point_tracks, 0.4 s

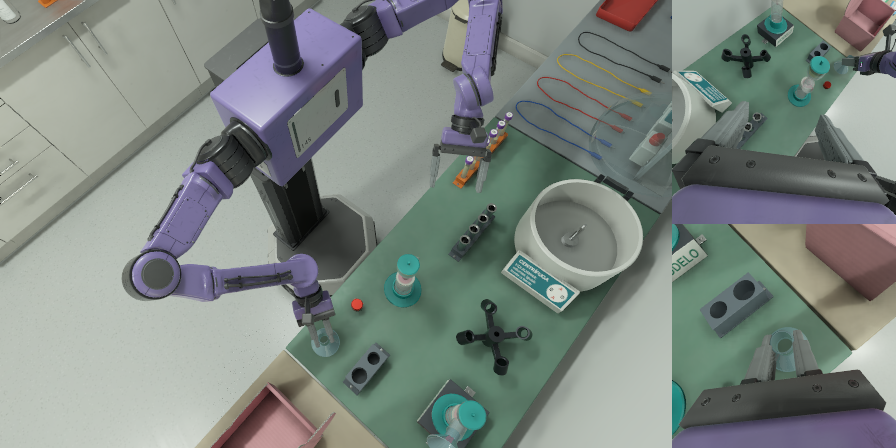R -32 293 1127, 25 87 42, -95 30 -7, 27. L 276 -93 1012, -6 91 41, -98 -13 13, 94. Base. Camera 1202, -7 -42 -91
0: (310.0, 299.9, 1.077)
1: (331.3, 334.4, 1.129)
2: (313.8, 340.2, 1.126)
10: (464.4, 130.6, 0.963)
11: (429.8, 179.7, 1.019)
12: (480.2, 185.4, 1.004)
base: (0.000, 0.000, 0.000)

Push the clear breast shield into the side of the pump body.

0: (321.7, 283.9, 1.039)
1: (346.5, 310.1, 1.112)
2: (330.5, 314.6, 1.119)
10: (454.8, 115.7, 0.980)
11: (414.2, 159.1, 1.039)
12: (461.5, 173.9, 1.014)
